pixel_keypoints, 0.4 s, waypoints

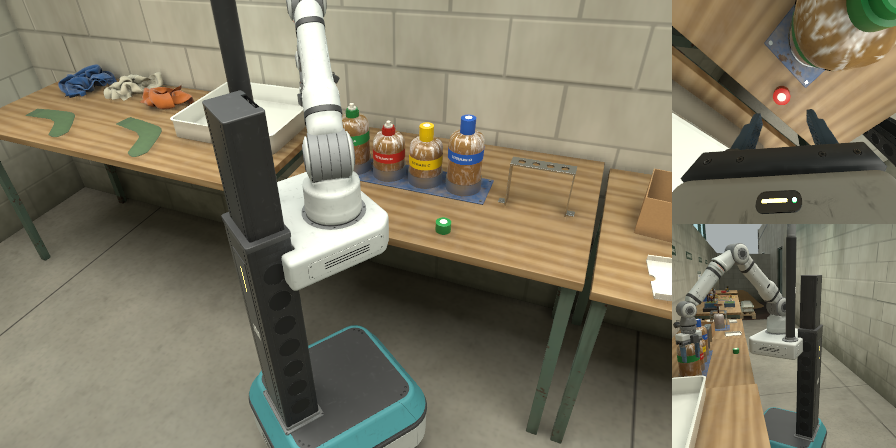R -74 -347 1798, 8 80 60, 40 53 -75, 64. Base. Camera 966, -8 -80 -60

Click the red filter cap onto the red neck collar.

R473344537473381536480397536 B500500500
